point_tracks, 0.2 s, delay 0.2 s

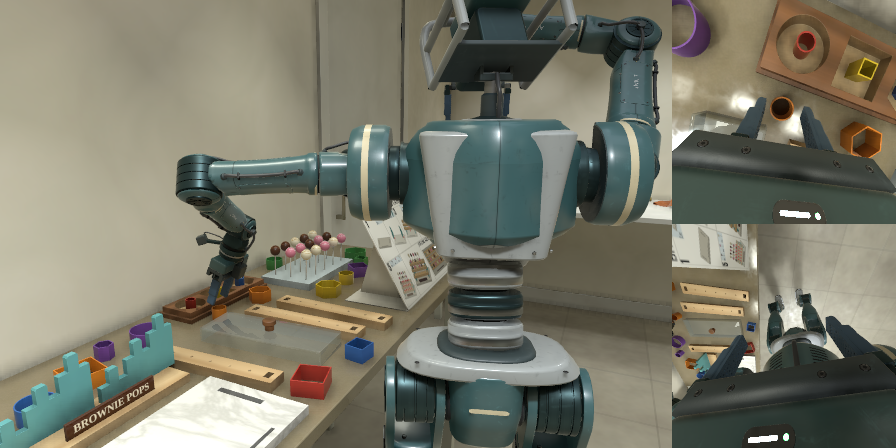R 313 -227 1139, 2 98 21, 99 2 -17, 110. L -307 187 1325, -34 88 34, 37 -20 91, 49. Base. Camera 527, -2 -98 -21
0: (476.9, 66.0, 1.113)
1: (444.9, 122.1, 1.150)
2: (504.7, 121.4, 1.128)
10: (230.0, 255.2, 1.285)
11: (224.9, 290.3, 1.356)
12: (209.7, 299.0, 1.294)
base: (0.000, 0.000, 0.000)

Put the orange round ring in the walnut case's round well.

10: (230.0, 262.0, 1.289)
11: (225.4, 296.8, 1.361)
12: (210.2, 305.9, 1.298)
